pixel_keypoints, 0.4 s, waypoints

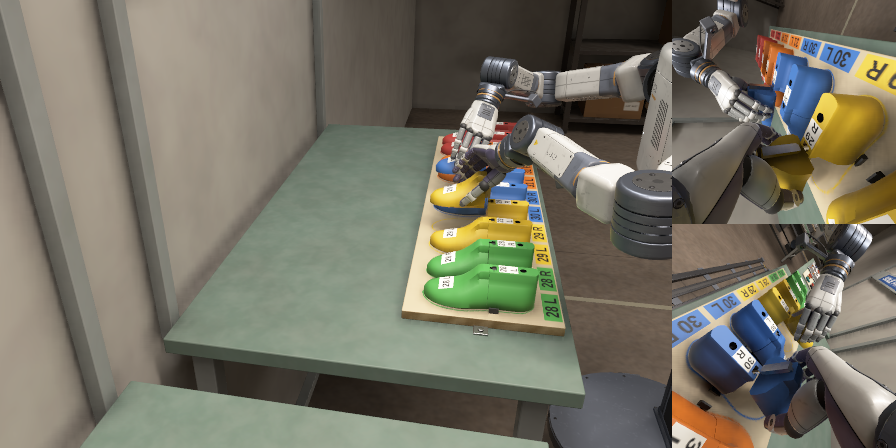R 315 -148 1396, -32 81 49, -22 44 -87, 68, tips 15 7 125, 21 90 125, 4 90 126, -13 83 121, -27 85 110. L 273 -65 1236, -61 64 47, -22 44 -87, 65, tips 15 -9 125, 21 -90 125, 4 -87 125, -12 -82 122, -28 -84 109. Base. Camera 585, -2 -89 -45

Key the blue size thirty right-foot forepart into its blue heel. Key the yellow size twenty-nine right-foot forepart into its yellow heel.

R657341501633398498632416508t502543490i499474498m501484498r500498500 L675396499633466500630446491t502458490i499527497m501516497r500500500 B500500500
